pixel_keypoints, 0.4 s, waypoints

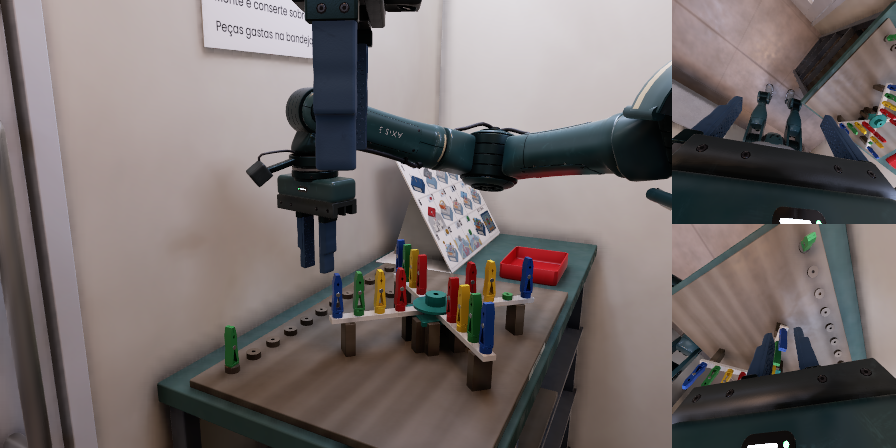R -27 53 752, 1 97 23, -72 -15 67, 28. L 6 -54 337, 1 97 23, 10 -23 97, 110. Base. Camera 387, -1 -97 -23

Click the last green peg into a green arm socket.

R400460469417592475392582467 L508103499516363500498386500 B500500500
